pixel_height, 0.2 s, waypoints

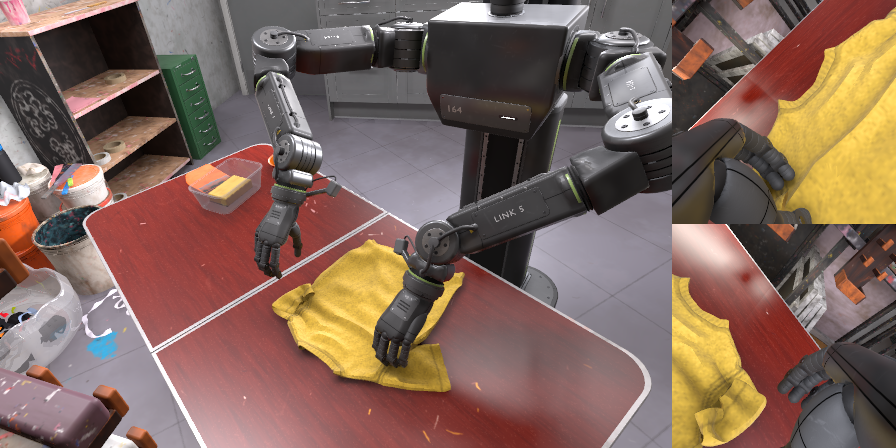R -149 535 598, 0 100 0, -54 0 -84, 52, tips 13 7 104, 17 71 105, 4 71 105, -11 72 103, -23 73 92. L 36 606 443, -1 100 -1, 74 2 67, 25, tips 13 -21 104, 17 -59 105, 4 -59 105, -10 -54 102, -24 -56 92. Base. Camera 619, -6 60 80, 99 10 0

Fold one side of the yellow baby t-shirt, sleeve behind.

R296272068500504500501t500500500i500500500m500500500r500500500l500500500 L393347012500500500501t500501500i500500500m500500500r500500500l500500500
